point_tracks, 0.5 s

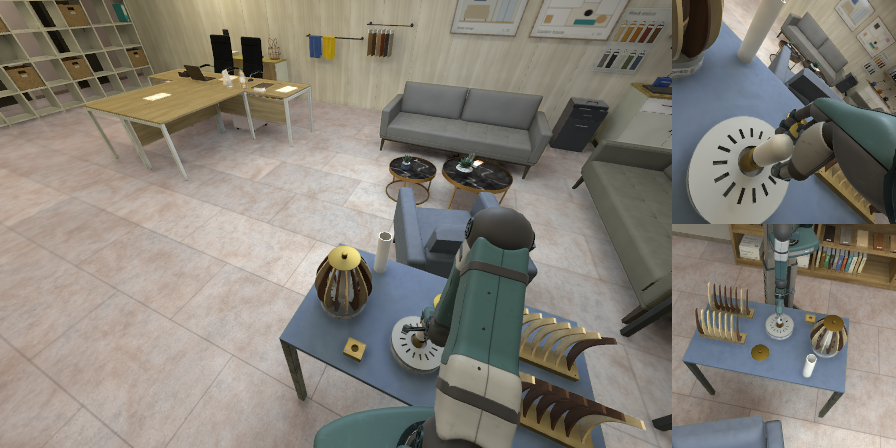R 308 366 906, 0 75 66, 38 -61 69, 24, tips 4 20 124, 25 72 125, 6 44 69. Base. Camera 1820, 0 -75 -66
0: (432.0, 309.8, 0.827)
1: (422.4, 333.5, 0.891)
2: (424.3, 322.4, 0.921)
3: (0.004, 0.020, 0.124)
4: (0.025, 0.072, 0.125)
5: (0.006, 0.044, 0.069)
base: (0.000, 0.000, 0.000)

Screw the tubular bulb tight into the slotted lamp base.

0: (432.0, 309.7, 0.827)
1: (422.9, 330.4, 0.900)
2: (423.8, 325.2, 0.913)
3: (0.006, 0.040, 0.124)
4: (0.026, 0.052, 0.123)
